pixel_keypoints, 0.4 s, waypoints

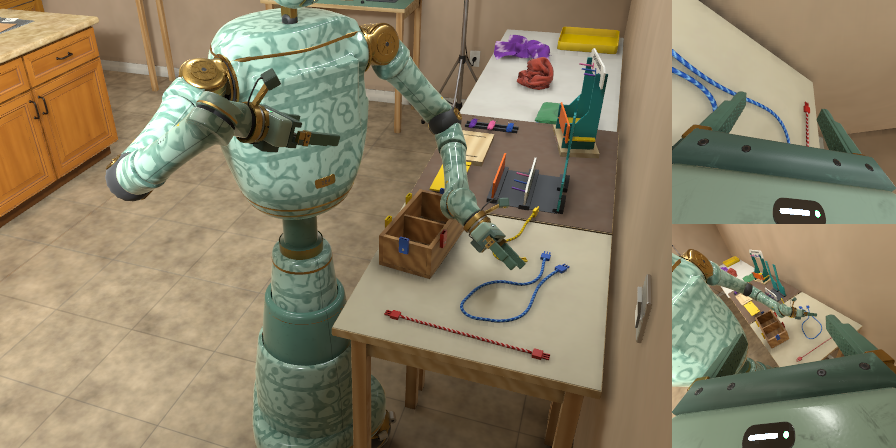R -44 -174 1215, 73 -2 68, 63 40 -67, 110. L 441 97 1624, 61 71 -33, -44 -4 -90, 100. Base. Camera 1068, -3 -85 -53

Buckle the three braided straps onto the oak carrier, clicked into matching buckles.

R423349500 L641494504673550529676542508 B500500500
